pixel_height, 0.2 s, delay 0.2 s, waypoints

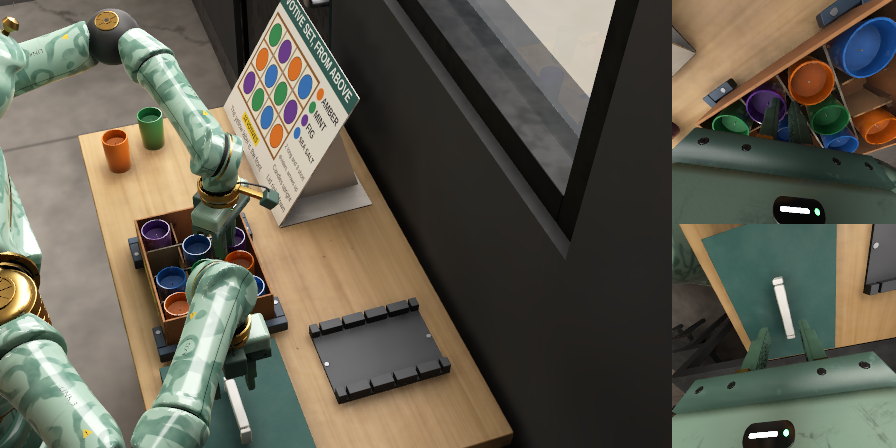R -130 1144 791, 1 100 0, 94 -1 33, 40. L -170 1184 1102, 0 100 0, -43 -1 -90, 14. Base. Camera 1258, 1 71 70, 100 -2 0

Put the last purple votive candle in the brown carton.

R232384115500500500500 L223238093500500500500 B500500500
